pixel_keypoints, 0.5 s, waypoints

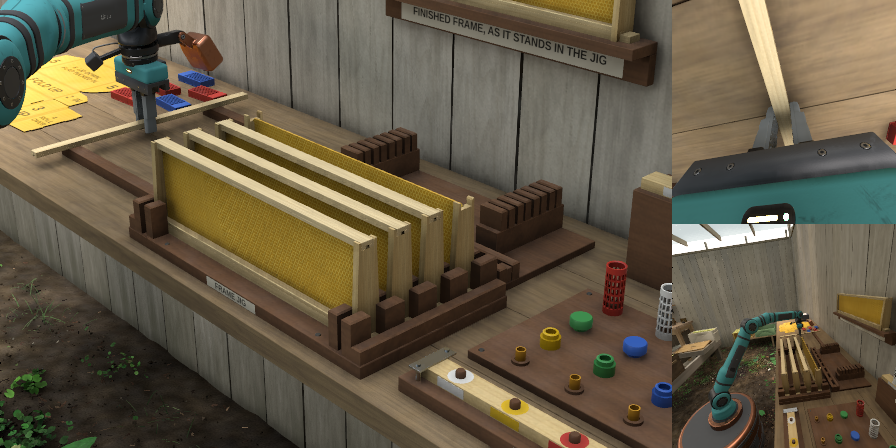R -347 -183 2050, 2 90 43, -65 -31 69, 18. Base. Camera 1550, -2 -90 -43

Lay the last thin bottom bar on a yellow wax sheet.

R309184468318285472311282465 B500500500
